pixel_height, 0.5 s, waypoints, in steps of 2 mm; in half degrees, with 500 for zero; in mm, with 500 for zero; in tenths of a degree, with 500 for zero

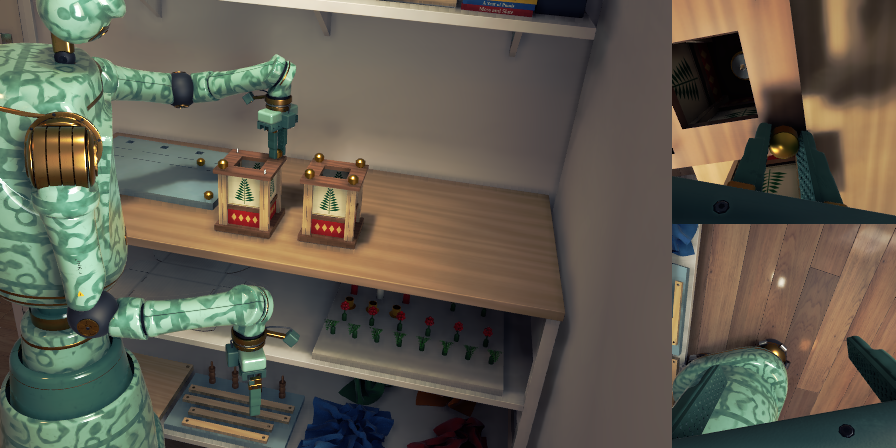R -121 945 1041, 0 100 0, 29 0 -96, 110. L -115 652 1621, 0 100 0, 56 0 83, 25. Base. Camera 1625, 3 47 88, 100 -6 0

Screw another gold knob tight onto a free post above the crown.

R248388340 L277151486500471500513 B500500500
